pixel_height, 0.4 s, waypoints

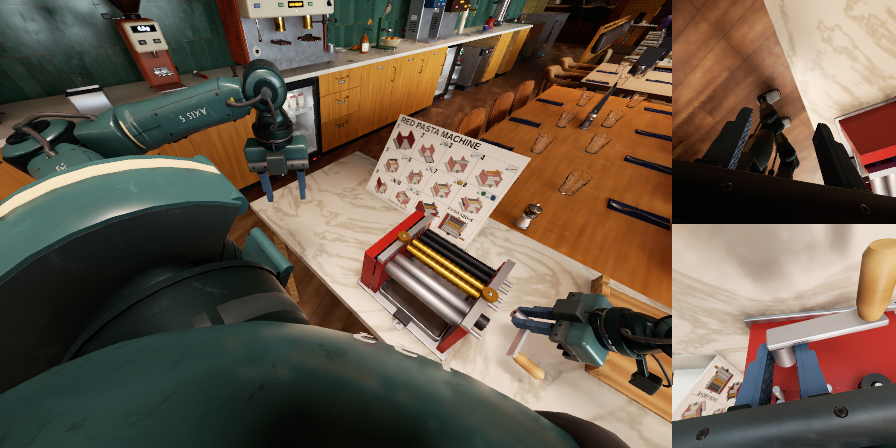R 391 472 183, -29 83 47, -71 14 -69, 21. L -109 309 389, 0 100 -1, 99 0 12, 60. Base. Head 48 46. Camera 572, 0 72 69, 100 0 0

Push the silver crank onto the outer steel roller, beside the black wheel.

R526315155571473488479 L285193262 B500500500 E499500
